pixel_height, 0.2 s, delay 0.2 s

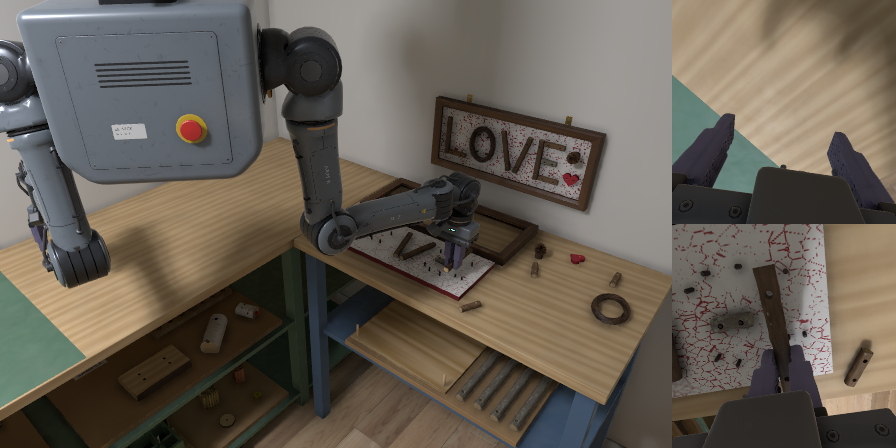R 287 803 1125, 0 100 0, 75 0 -66, 15. L -701 740 1130, 0 100 0, 100 0 -7, 94. Base. Camera 869, -1 52 85, 100 2 0

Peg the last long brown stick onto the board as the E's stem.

R431250060500500500485 B500500500
